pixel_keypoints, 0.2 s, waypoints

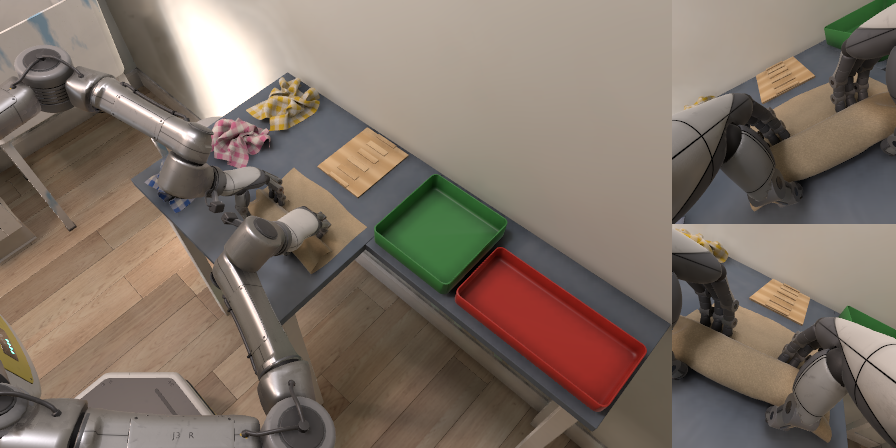R -83 31 1133, -2 38 92, 72 -64 28, 59, tips 13 13 134, 25 88 135, 7 89 135, -12 89 131. L -159 -32 1181, 27 61 74, -70 66 -29, 59, tips 12 -13 134, 25 -88 136, 6 -89 135, -11 -89 131. Base. Camera 968, -7 -56 -83

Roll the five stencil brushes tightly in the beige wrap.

R455493496445541497470509496t500500500i500500500m500499500r500500500 L405429497414498498437467496t500499500i500501500m500501500r500500500 B501500500
